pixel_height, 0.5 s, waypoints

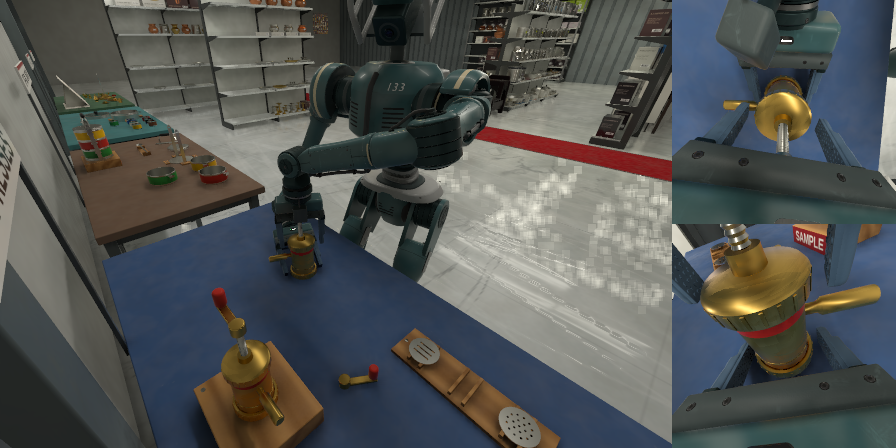R -95 529 641, 32 47 -82, -93 0 -36, 85. L -91 439 638, 0 100 -1, 98 0 18, 90. Base. Camera 545, 0 52 85, 100 1 0

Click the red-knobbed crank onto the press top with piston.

R294245032 L298212186500500500500 B500500500
